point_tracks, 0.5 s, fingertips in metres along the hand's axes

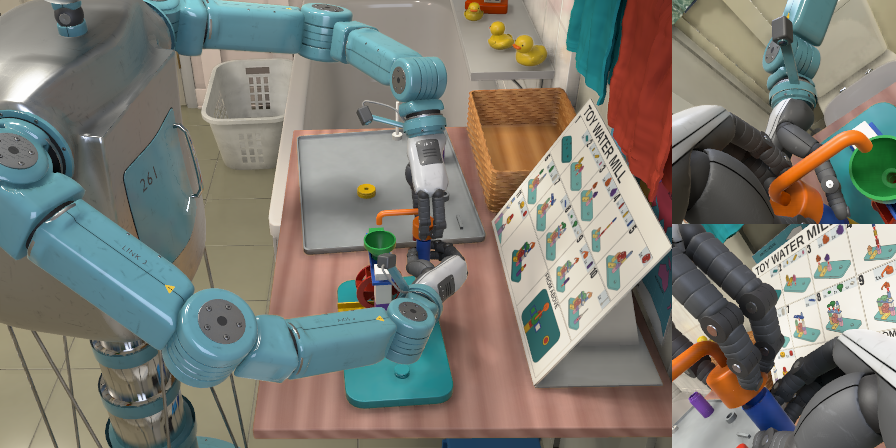R 139 46 1256, -27 -32 91, 96 -20 21, 15, tips 17 33 124, 24 61 125, 5 63 125. L 136 0 1224, 4 81 58, -18 -57 80, 27, tips 15 -25 124, 22 -67 125, 4 -67 126. Base. Camera 930, -4 -81 -59
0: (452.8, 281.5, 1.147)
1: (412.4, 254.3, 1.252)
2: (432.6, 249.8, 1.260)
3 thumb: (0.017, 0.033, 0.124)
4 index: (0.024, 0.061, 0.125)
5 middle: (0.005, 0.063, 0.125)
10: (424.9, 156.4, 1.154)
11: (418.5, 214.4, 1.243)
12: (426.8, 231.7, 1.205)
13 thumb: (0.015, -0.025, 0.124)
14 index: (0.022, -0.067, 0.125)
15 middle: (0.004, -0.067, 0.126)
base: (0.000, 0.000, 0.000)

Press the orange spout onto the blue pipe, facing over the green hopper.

0: (452.7, 282.6, 1.146)
1: (416.7, 254.3, 1.253)
2: (428.4, 251.7, 1.257)
3 thumb: (0.022, 0.067, 0.108)
4 index: (0.019, 0.037, 0.114)
5 middle: (0.005, 0.050, 0.120)
10: (424.3, 166.5, 1.163)
11: (419.0, 224.9, 1.248)
12: (424.7, 237.3, 1.222)
13 thumb: (0.019, -0.063, 0.109)
14 index: (0.020, -0.043, 0.116)
15 middle: (0.005, -0.053, 0.120)
